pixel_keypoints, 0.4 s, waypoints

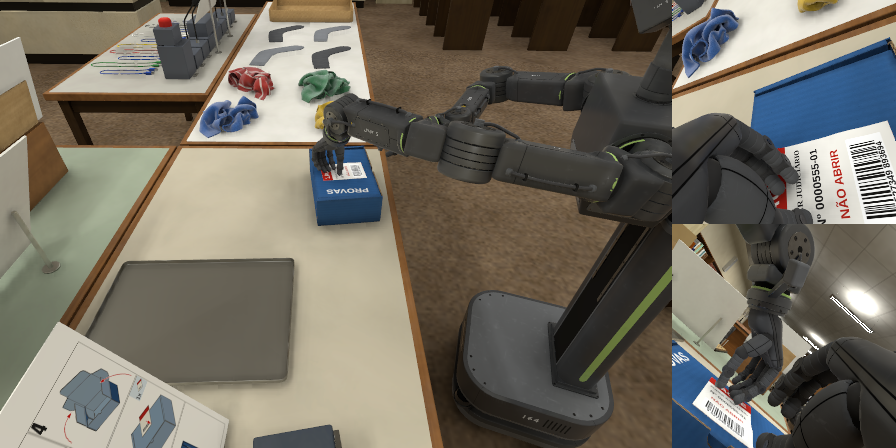R 130 -196 1023, -71 60 37, -68 -47 -55, 20, tips 13 23 104, 20 56 105, 5 55 105, -9 34 55, -18 33 50. L -2 -144 1010, 14 79 59, 57 43 -70, 20, tips 13 -23 105, 18 -56 106, 3 -56 105, -10 -57 102, -23 -58 92. Base. Camera 642, 1 -76 -65

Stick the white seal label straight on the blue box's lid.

R592284541572346547563340554t500500500i500500500m500499500l500500500 L491351501504421498493412503t500500500i500500500m500498502r500499500l500500500 B500500500
